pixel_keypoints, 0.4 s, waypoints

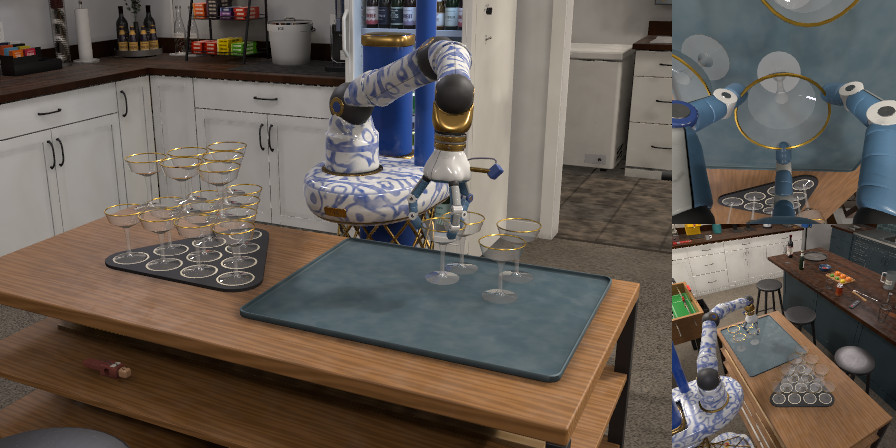R 206 2 1599, -5 97 26, -74 14 -65, 77, tips 0 -46 146, 40 23 146, -41 23 146. Base. Camera 633, -2 -95 -31

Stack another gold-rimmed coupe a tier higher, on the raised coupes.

R577370504587458500558466507t500508499i488494498m512493498 B500500500
